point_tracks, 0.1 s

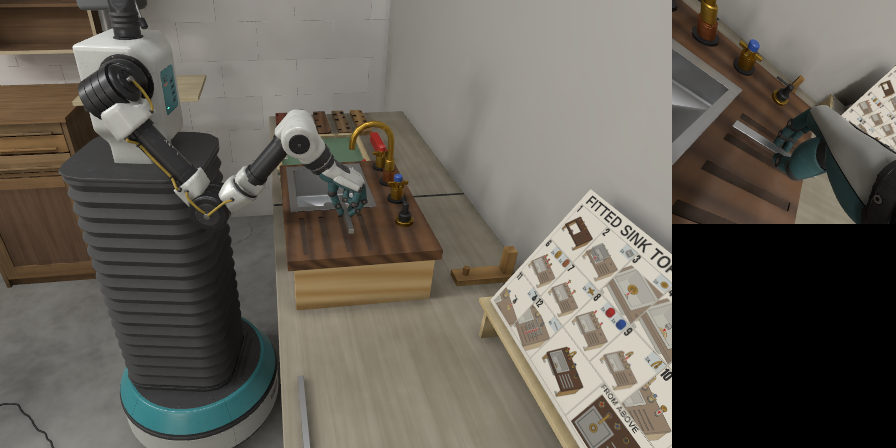R 24 -33 1121, 0 84 54, 99 -8 13, 7, tips 15 36 124, 23 58 125, 7 58 125, -10 42 56, -22 42 51. Base. Camera 786, 1 -84 -54
0: (345.9, 162.7, 1.057)
1: (339.4, 209.3, 1.120)
2: (350.6, 208.5, 1.123)
3: (0.015, 0.036, 0.124)
4: (0.023, 0.058, 0.125)
5: (0.007, 0.058, 0.125)
6: (-0.010, 0.042, 0.056)
7: (-0.022, 0.042, 0.051)
base: (0.000, 0.000, 0.000)

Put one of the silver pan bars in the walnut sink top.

0: (345.6, 165.0, 1.058)
1: (340.7, 211.3, 1.121)
2: (349.0, 210.7, 1.124)
3: (0.017, 0.053, 0.118)
4: (0.022, 0.048, 0.122)
5: (0.006, 0.050, 0.121)
6: (-0.011, 0.042, 0.057)
7: (-0.021, 0.041, 0.052)
